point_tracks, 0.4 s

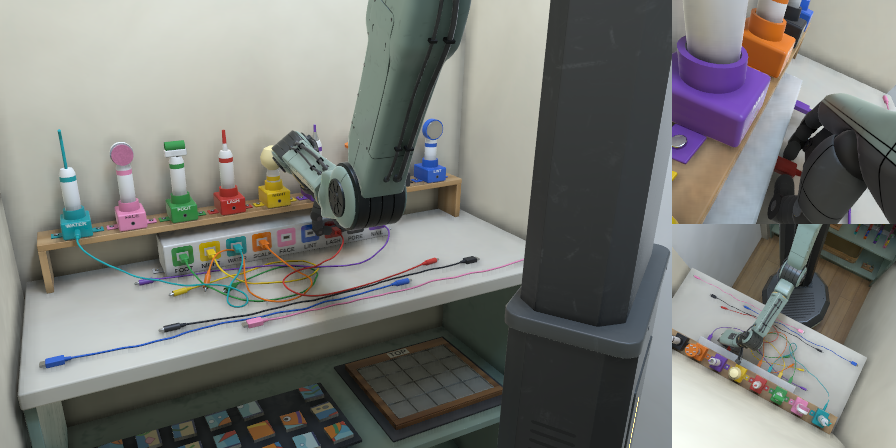R -2 24 1363, -10 83 55, 93 -11 35, 9, tips 19 36 128, 24 76 129, 8 54 76, -14 52 67. Base. Camera 533, -2 -94 -35
0: (339.9, 188.3, 1.298)
1: (328.4, 234.0, 1.358)
2: (340.2, 232.4, 1.368)
3: (0.019, 0.036, 0.128)
4: (0.024, 0.076, 0.129)
5: (0.008, 0.054, 0.076)
6: (-0.014, 0.052, 0.067)
base: (0.000, 0.000, 0.000)

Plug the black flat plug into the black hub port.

0: (344.8, 187.8, 1.274)
1: (332.8, 234.3, 1.334)
2: (344.8, 232.8, 1.345)
3: (0.022, 0.036, 0.129)
4: (0.023, 0.076, 0.130)
5: (0.008, 0.052, 0.088)
6: (-0.013, 0.048, 0.078)
